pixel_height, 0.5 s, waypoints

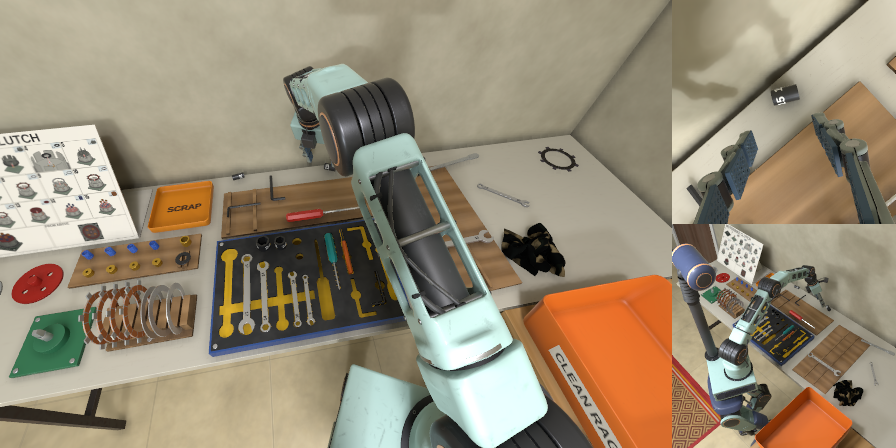R -43 587 697, 9 95 31, 96 -1 -27, 65. Base. Camera 679, 0 80 61, 100 0 0

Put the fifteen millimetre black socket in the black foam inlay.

R326152088502503500500 B500500500
